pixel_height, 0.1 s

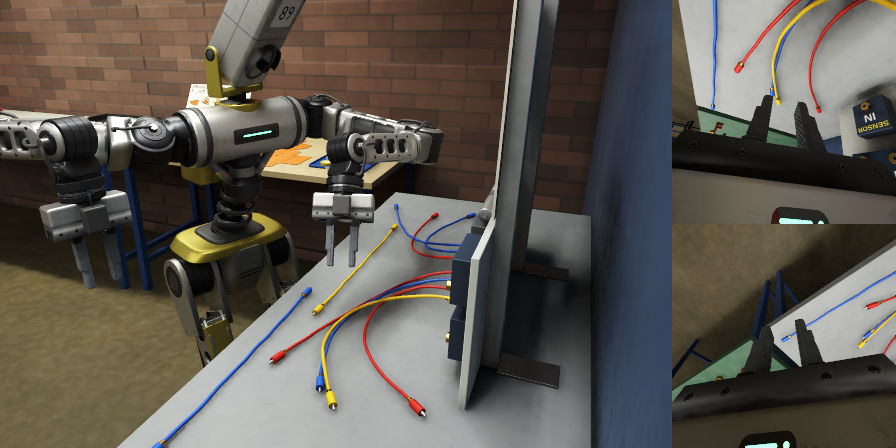R -361 362 708, 9 99 -10, 74 0 67, 28. L 4 414 861, -6 87 -48, 99 0 -12, 29. Base. Camera 569, -1 37 93, 100 1 0

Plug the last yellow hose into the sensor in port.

R102275207 L336260145500506500500
